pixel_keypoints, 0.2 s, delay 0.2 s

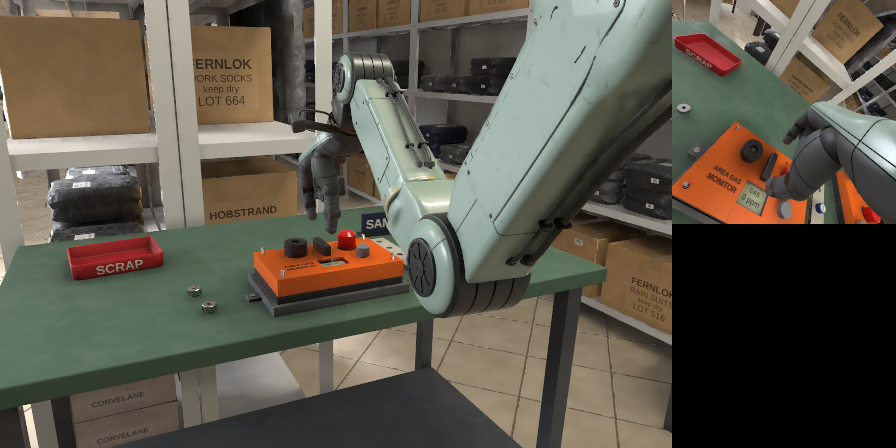R -26 -13 919, 0 96 28, -40 -25 88, 43, tips 19 14 149, 19 99 150, 8 53 89, -13 49 79. Base. Camera 367, 0 -96 -28

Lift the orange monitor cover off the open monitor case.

R485404507492513510479500504t500500500i500500500m500500500r500500500 B500500500
